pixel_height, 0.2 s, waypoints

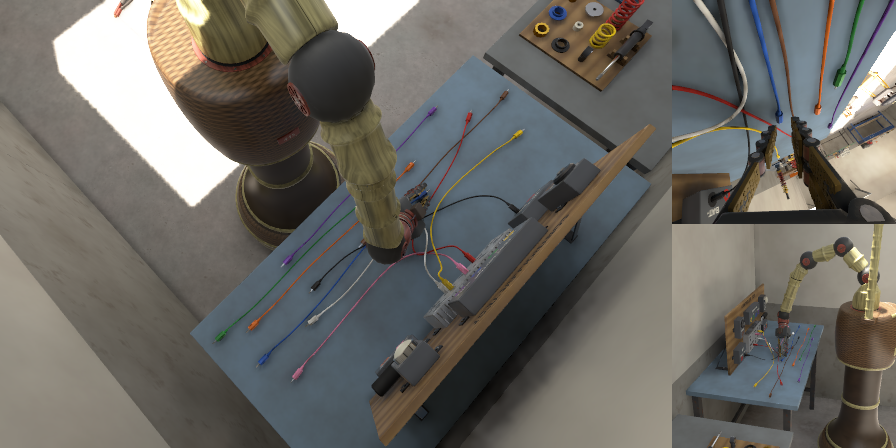R 190 999 357, 41 66 63, -57 -35 74, 24. Base. Camera 1046, -4 96 27, 100 4 0

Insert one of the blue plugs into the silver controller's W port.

R420197033500501500500 B500500500
